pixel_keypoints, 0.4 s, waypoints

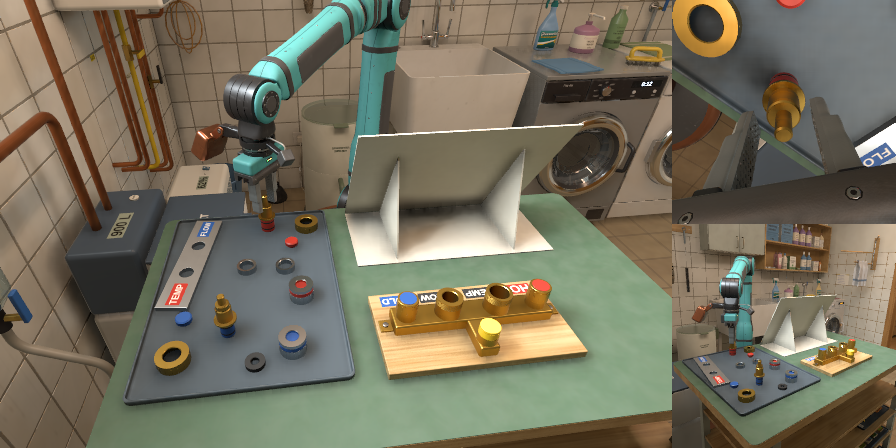R -154 -49 907, 0 81 58, -49 51 -71, 40. Base. Camera 1392, 0 -82 -58

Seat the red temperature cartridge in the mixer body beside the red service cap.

R423403513 B500500500
